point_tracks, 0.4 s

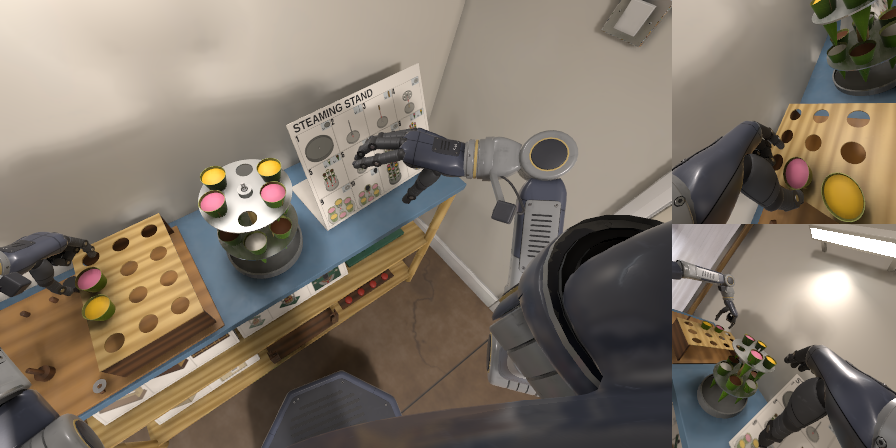R 86 -77 551, -55 30 78, -78 -52 -35, 96, tips 15 -12 123, 21 106 124, 4 106 125, -13 107 122, -28 104 102. L -515 93 621, 1 54 84, -14 83 -53, 45, tips 15 -6 125, 15 -87 126, 6 -43 74, -9 -40 66, -21 -39 60. Base. Camera 734, 0 -54 -84
0: (438.2, 146.1, 0.457)
1: (406.5, 197.3, 0.571)
2: (359.0, 160.1, 0.530)
3: (0.015, -0.012, 0.123)
4: (0.021, 0.106, 0.124)
5: (0.004, 0.106, 0.125)
6: (-0.013, 0.107, 0.122)
7: (-0.028, 0.104, 0.102)
10: (27.2, 239.9, 0.520)
11: (68.0, 284.7, 0.603)
12: (86.8, 255.2, 0.638)
13: (0.015, -0.006, 0.125)
14: (0.015, -0.087, 0.126)
15: (0.006, -0.043, 0.074)
16: (-0.009, -0.040, 0.066)
17: (-0.021, -0.039, 0.060)
base: (0.000, 0.000, 0.000)

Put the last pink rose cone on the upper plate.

0: (438.3, 146.1, 0.457)
1: (406.6, 197.3, 0.571)
2: (359.1, 160.0, 0.531)
10: (32.1, 245.1, 0.532)
11: (71.1, 288.4, 0.615)
12: (89.2, 259.3, 0.650)
17: (-0.021, -0.039, 0.059)
